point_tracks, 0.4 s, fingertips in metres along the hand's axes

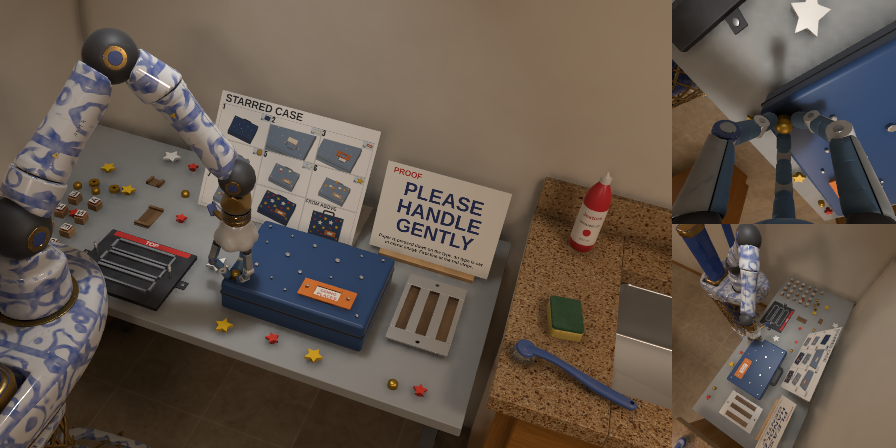R -217 104 1615, -9 77 63, 98 -4 20, 19, tips 0 -17 147, 16 9 147, -15 8 147. Base. Camera 1215, 9 -77 -63
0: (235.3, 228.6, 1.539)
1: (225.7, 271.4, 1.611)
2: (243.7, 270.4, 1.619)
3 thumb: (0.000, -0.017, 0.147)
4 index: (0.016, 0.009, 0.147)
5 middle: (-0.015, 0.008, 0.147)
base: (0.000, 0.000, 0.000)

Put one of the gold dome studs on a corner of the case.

0: (235.3, 228.5, 1.539)
1: (224.6, 271.4, 1.610)
2: (244.8, 270.3, 1.619)
3 thumb: (0.000, -0.020, 0.147)
4 index: (0.018, 0.010, 0.147)
5 middle: (-0.017, 0.010, 0.147)
